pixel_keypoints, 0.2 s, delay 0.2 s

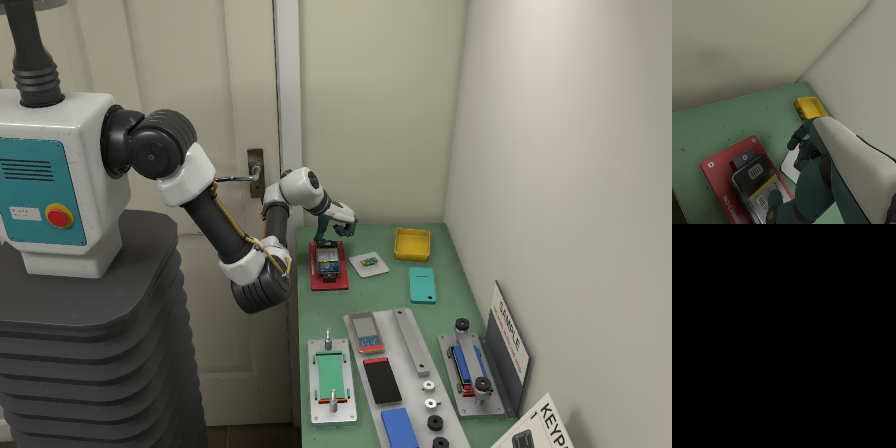R 0 40 1641, -1 83 55, 85 -28 44, 36, tips 15 11 112, 15 82 114, 6 43 74, -10 40 66, -21 39 59. Base. Camera 986, 1 -84 -55

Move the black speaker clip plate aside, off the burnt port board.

R493460505483521509502517500t500500500i500500500m500500500r500500500l499500500 B500500500
